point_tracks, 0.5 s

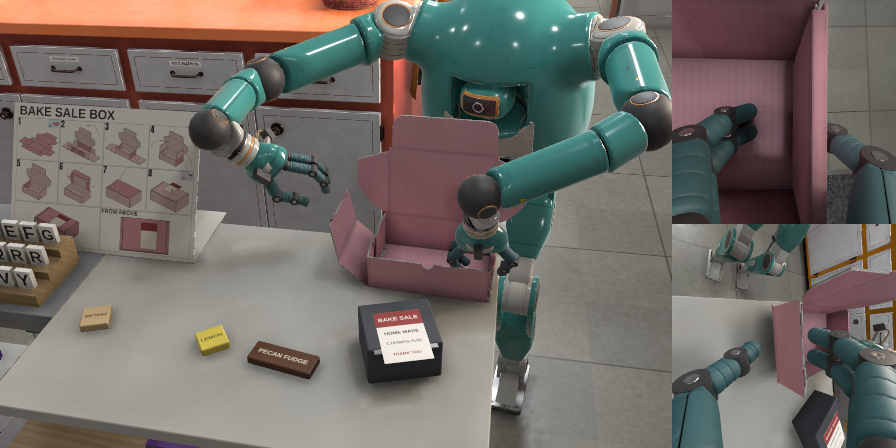R -45 -62 1346, 75 44 49, 66 -48 -58, 45, tips 0 -31 146, 12 31 147, -12 30 146. L 276 82 1325, 19 54 82, 95 11 -29, 52, tips 0 35 146, 12 -33 147, -12 -34 146. Base. Camera 1600, -5 -83 -55
0: (261.0, 160.3, 1.287)
1: (300.9, 199.2, 1.364)
2: (322.5, 181.8, 1.327)
3: (0.000, -0.031, 0.146)
4: (0.012, 0.031, 0.147)
5: (-0.012, 0.030, 0.146)
10: (480.3, 233.1, 1.227)
11: (501.1, 269.0, 1.315)
12: (462.6, 264.1, 1.336)
13: (0.000, 0.035, 0.146)
14: (0.012, -0.033, 0.147)
15: (-0.012, -0.034, 0.146)
base: (0.000, 0.000, 0.000)

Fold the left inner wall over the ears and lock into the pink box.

0: (262.3, 174.2, 1.296)
1: (303.3, 211.3, 1.372)
2: (324.3, 193.4, 1.334)
3: (0.000, -0.032, 0.146)
5: (-0.012, 0.031, 0.146)
10: (478.6, 237.5, 1.233)
11: (503.3, 272.6, 1.319)
12: (459.7, 267.6, 1.343)
14: (0.012, -0.034, 0.147)
15: (-0.012, -0.053, 0.148)
